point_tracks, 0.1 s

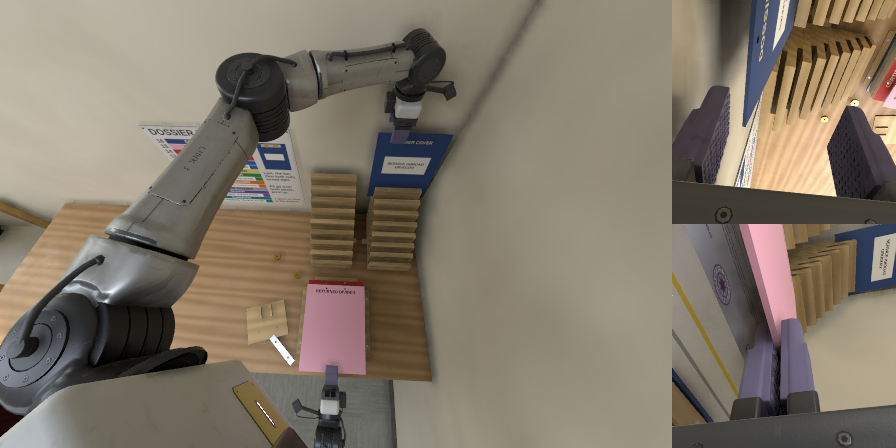R -14 471 724, 5 -88 47, 0 -47 -88, 2. L 165 -257 599, 0 40 92, -5 92 -40, 66. Base. Head 42 62. Camera 950, 0 -47 -88
0: (328.5, 416.6, 0.668)
1: (330.8, 368.4, 0.734)
2: (330.7, 369.1, 0.714)
10: (410.6, 83.8, 0.489)
11: (397.7, 139.4, 0.583)
12: (395.7, 115.5, 0.616)
base: (0.000, 0.000, 0.000)
head: (0.732, 1.081)

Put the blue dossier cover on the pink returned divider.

0: (328.7, 416.5, 0.668)
1: (331.0, 368.4, 0.733)
2: (330.9, 369.0, 0.715)
10: (409.6, 88.0, 0.498)
11: (397.0, 142.1, 0.592)
12: (395.2, 118.3, 0.625)
